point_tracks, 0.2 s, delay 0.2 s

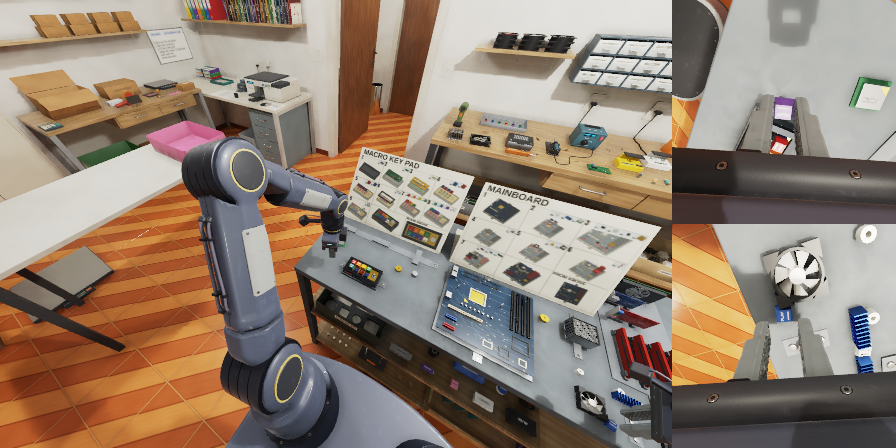R 629 424 478, 0 70 72, 68 -53 51, 24. L -10 94 767, 0 70 71, 16 -71 69, 17. Base. Camera 695, 0 -70 -72
0: (694.3, 417.6, 0.392)
1: (629.5, 431.8, 0.467)
2: (629.9, 411.8, 0.489)
10: (331.6, 226.3, 0.681)
11: (332.9, 246.3, 0.780)
12: (331.1, 254.7, 0.754)
base: (0.000, 0.000, 0.000)

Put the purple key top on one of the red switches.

0: (694.6, 417.9, 0.392)
1: (629.6, 432.0, 0.467)
2: (630.0, 411.9, 0.489)
10: (351.8, 233.6, 0.661)
11: (348.2, 255.7, 0.752)
12: (351.7, 259.9, 0.740)
